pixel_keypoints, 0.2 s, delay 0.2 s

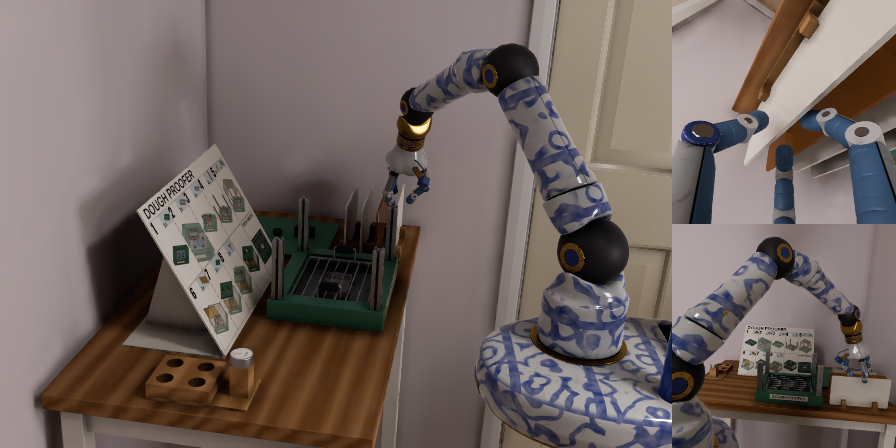R 144 -64 1914, -11 74 67, -98 -20 6, 34, tips 0 -25 147, 22 13 147, -21 13 146. Base. Camera 767, 4 -93 -36

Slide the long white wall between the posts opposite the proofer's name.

R571406503575471503550464503t500500500i500500500m500500500 B500500500
